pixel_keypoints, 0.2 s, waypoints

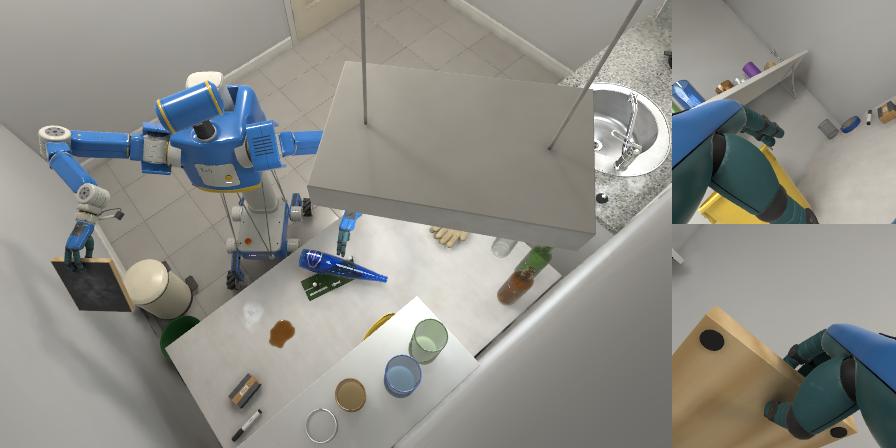R -790 133 1351, -8 90 42, -22 40 -89, 13, tips 14 33 123, 25 59 124, 3 63 125. L 30 77 1573, -9 89 44, 25 -41 88, 96, tips 15 12 123, 21 -106 124, 4 -106 125. Base. Camera 2451, -8 -44 -89

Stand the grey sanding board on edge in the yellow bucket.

R242510499251559495246564503t505530486i495482491m501489495 L510486500511520500503541500t500500500 B500500500
